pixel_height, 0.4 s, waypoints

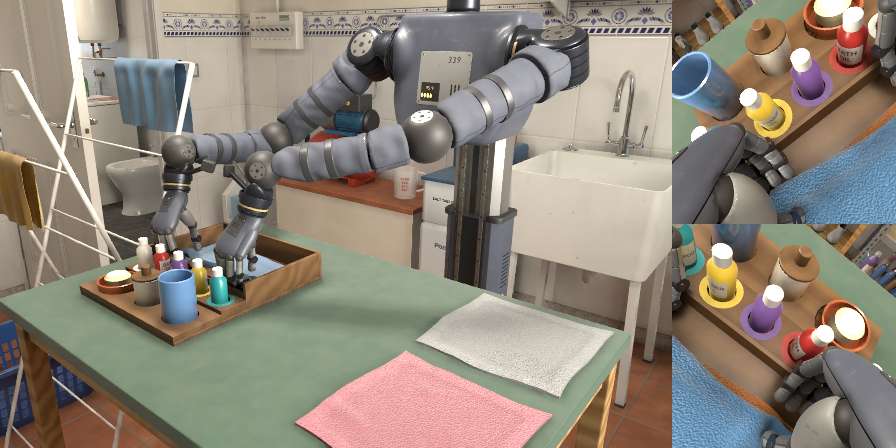R -327 456 1182, 31 93 20, -51 34 -79, 28, tips 15 25 125, 21 69 125, 4 67 125, -12 68 122, -28 71 109. L -193 459 1073, 15 93 34, 70 -34 63, 28, tips 15 -25 124, 21 -69 126, 4 -68 125, -12 -68 122, -27 -70 109. Base. Camera 507, 0 32 95, 100 1 0

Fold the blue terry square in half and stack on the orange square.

R188251052499500501501t500500500i500500500m500503501r500500500l500500500 L241271050498500501499t500499500i500500500m500500500r500500500l500500500 B500500500
